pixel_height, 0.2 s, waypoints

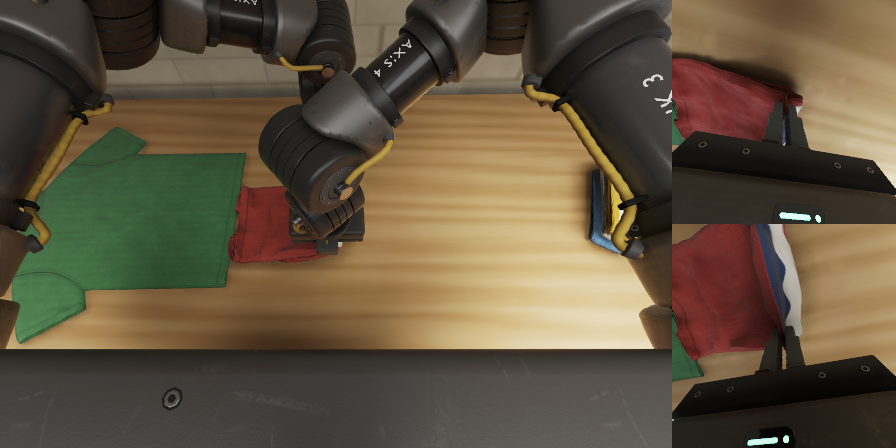R -14 515 263, 0 97 24, 100 0 2, 7. L -17 516 400, 1 99 -10, 100 0 2, 6. Base. Head 0 60. Camera 578, 0 87 50, 100 0 0

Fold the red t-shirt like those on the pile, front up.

R325232087500500500499 L325171085500500500499 B500500500 E499500
